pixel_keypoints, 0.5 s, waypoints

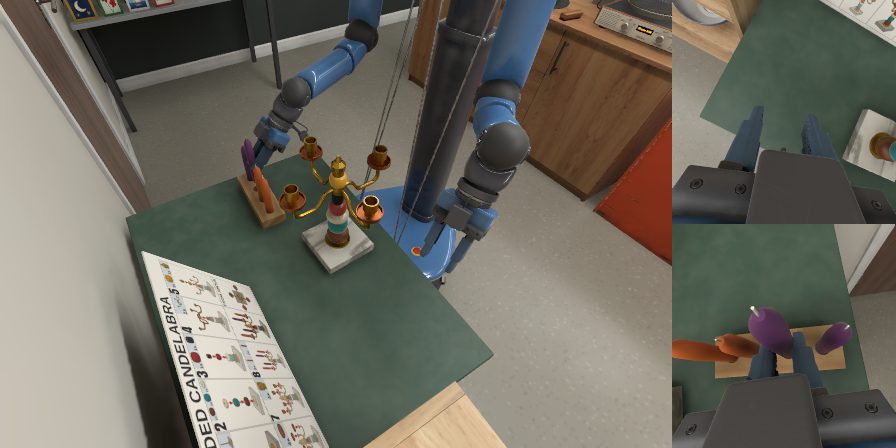R -225 -167 987, -55 76 35, -54 -65 54, 20. L 193 63 664, -33 84 43, -75 -51 41, 43. Base. Camera 1519, 0 -64 -77

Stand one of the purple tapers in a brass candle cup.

R452300378437374380429366374 L633466500 B500500500
